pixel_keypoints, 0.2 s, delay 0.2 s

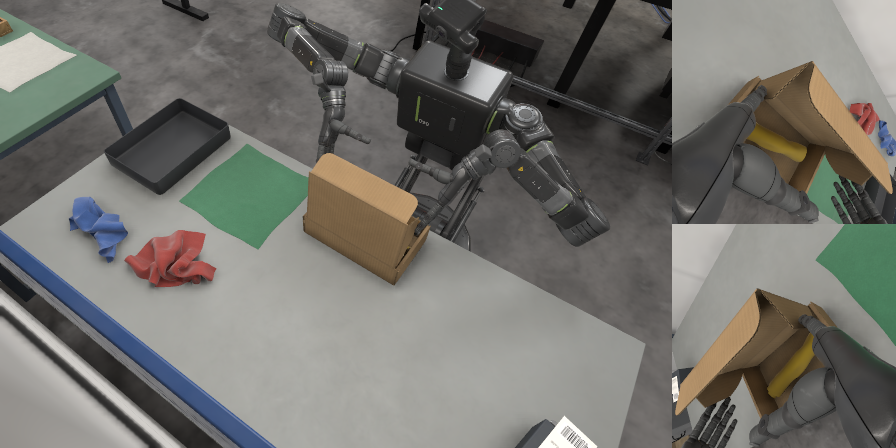R 37 -170 1140, 65 74 -16, -67 66 32, 96, tips 20 -13 123, 26 143 98, 4 155 101, -17 145 97, -38 124 85. L 183 -88 1086, -90 -12 42, 8 -99 -11, 96, tips 20 13 123, 28 -149 90, 2 -155 100, -18 -145 98, -39 -126 82. Base. Camera 1883, 3 -59 -80

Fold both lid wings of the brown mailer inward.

R477351471523379472492428481t500500500i502503496m500502497r500500500l500499500 L619455469569413472568486479t500500500i499506508m509495493r500500499l500500500 B500500500
